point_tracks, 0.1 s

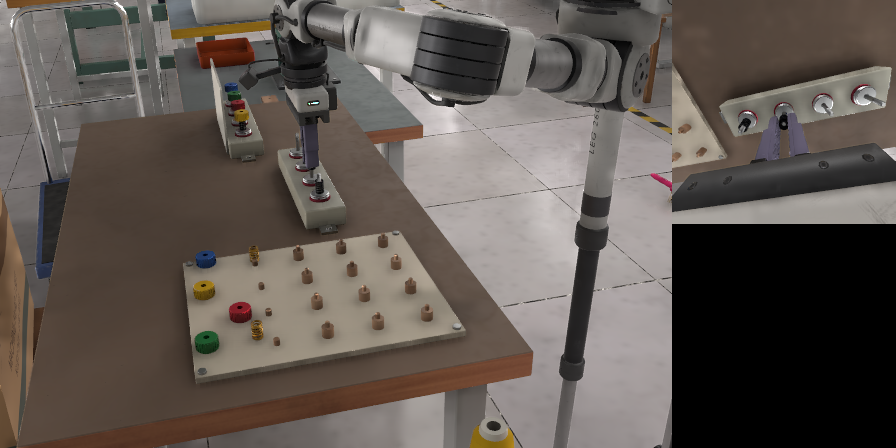R -40 -106 1211, 5 89 46, -23 -44 87, 12. Base. Camera 527, -4 -89 -46
0: (304.3, 82.4, 1.156)
1: (311.6, 159.7, 1.197)
2: (307.5, 152.3, 1.225)
base: (0.000, 0.000, 0.000)

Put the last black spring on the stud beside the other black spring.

0: (304.6, 85.6, 1.158)
1: (311.6, 162.2, 1.201)
2: (308.0, 155.6, 1.226)
